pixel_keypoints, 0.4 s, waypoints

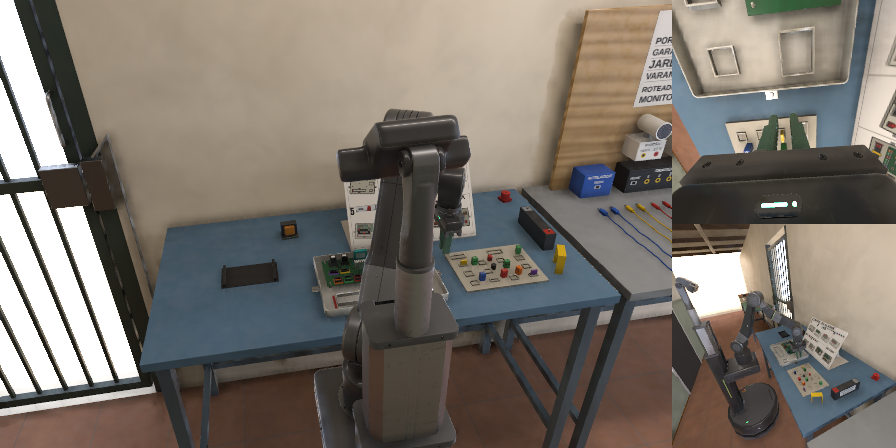R 321 70 1527, 3 85 53, -16 -52 84, 16. Base. Camera 1771, -3 -85 -53

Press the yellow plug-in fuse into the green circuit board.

R630485504629542504624532504 B500500500
